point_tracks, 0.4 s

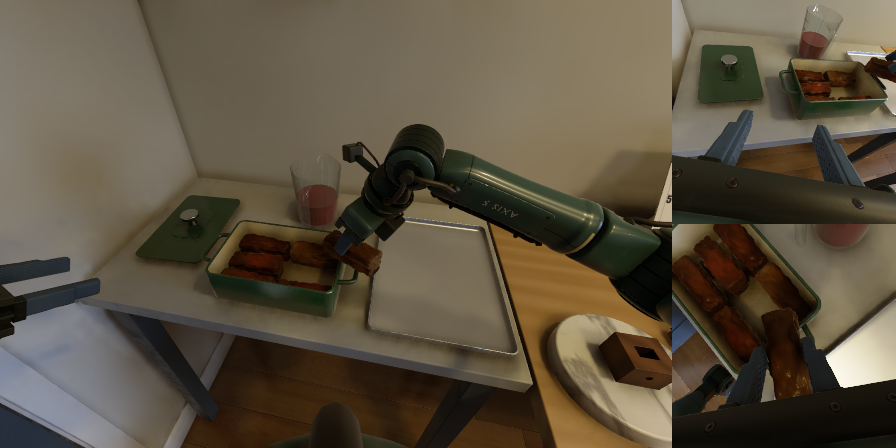R 24 28 519, -33 52 79, 64 -49 59, 39. L -353 70 398, 43 -11 90, 87 32 -38, 65. Base. Head 0 40. Camera 1268, 0 -77 -64
0: (380.0, 199.5, 0.424)
1: (338.2, 248.3, 0.502)
2: (358.8, 230.8, 0.536)
10: (-79.3, 307.9, 0.290)
11: (89.1, 288.5, 0.381)
12: (55.2, 263.5, 0.414)
base: (0.000, 0.000, 0.000)
head: (-0.001, 0.697)

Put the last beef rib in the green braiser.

0: (351.9, 191.6, 0.443)
1: (315.8, 244.9, 0.510)
2: (327.2, 227.8, 0.545)
10: (-79.5, 308.0, 0.290)
11: (89.0, 288.5, 0.381)
12: (55.1, 263.5, 0.414)
